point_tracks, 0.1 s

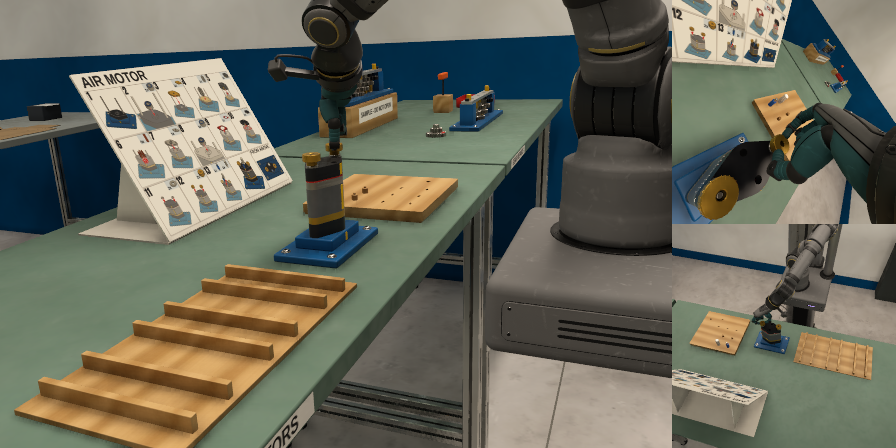R 0 -111 950, 5 95 29, 7 -30 95, 11, tips 13 23 91, 15 54 93, 6 37 53. Base. Camera 306, -5 -96 -29
0: (330.7, 65.5, 0.915)
1: (333.9, 150.4, 0.936)
2: (335.4, 146.5, 0.965)
3: (0.013, 0.023, 0.091)
4: (0.015, 0.054, 0.093)
5: (0.006, 0.037, 0.053)
base: (0.000, 0.000, 0.000)

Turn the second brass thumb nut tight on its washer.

0: (330.1, 67.2, 0.914)
1: (330.0, 151.3, 0.942)
2: (338.4, 148.9, 0.957)
3: (0.015, 0.030, 0.087)
4: (0.016, 0.044, 0.087)
